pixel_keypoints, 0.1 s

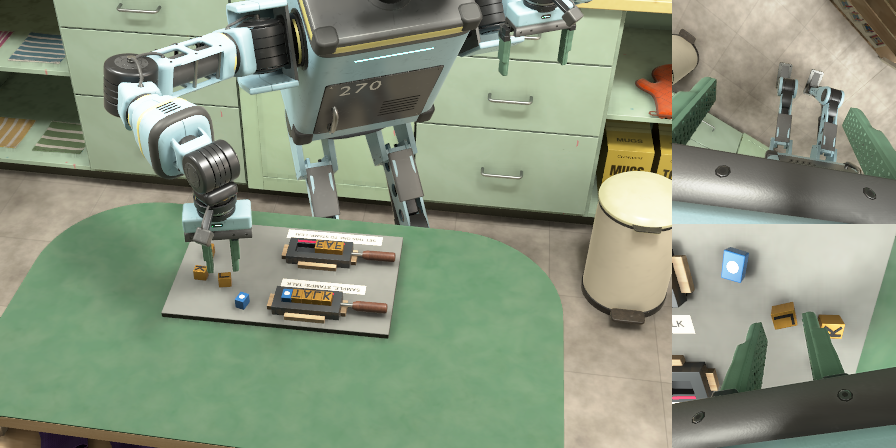R -195 69 1673, 1 76 65, -100 6 -6, 32. L 367 -300 1810, 2 77 64, -96 20 -22, 110. Camera 1181, -2 -77 -64

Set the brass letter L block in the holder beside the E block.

R381484503403562503373565503 L702171500
